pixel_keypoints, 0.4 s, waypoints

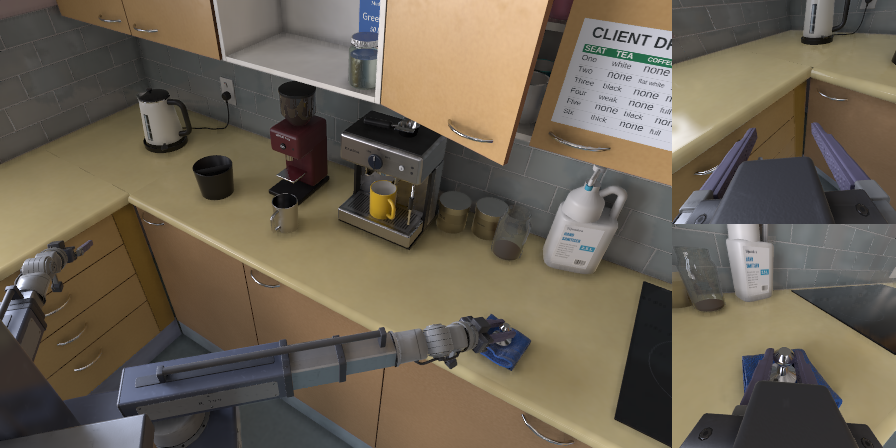R 423 262 1143, 83 1 55, 45 58 -69, 29. L -810 67 1413, -18 -21 96, 98 -13 15, 80. Camera 1906, 0 -76 -65

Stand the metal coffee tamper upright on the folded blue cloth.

R635662498664649490669658507 L222545498256526498222533499
